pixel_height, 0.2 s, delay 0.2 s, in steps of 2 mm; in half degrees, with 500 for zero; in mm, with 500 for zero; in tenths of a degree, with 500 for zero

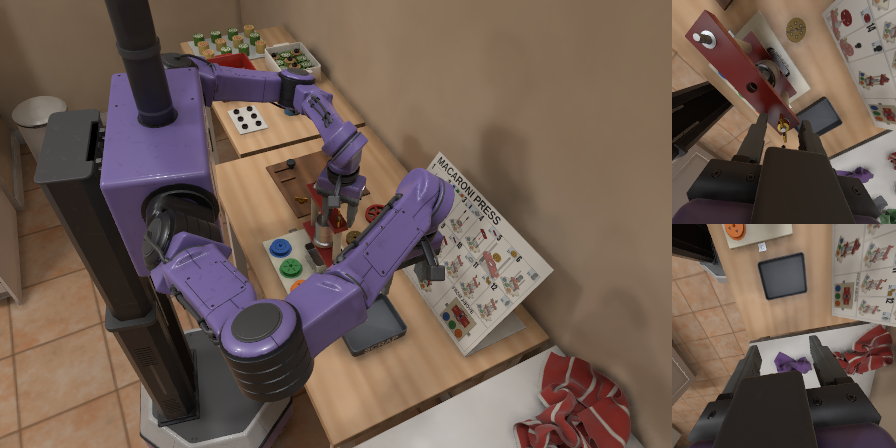R 157 717 523, -1 100 0, 90 1 44, 70. L 46 802 755, 0 100 0, 93 0 -38, 46. Base. Camera 1825, 4 74 67, 100 -5 0

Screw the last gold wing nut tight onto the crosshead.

R401277554 L339208524499496501500 B500500500
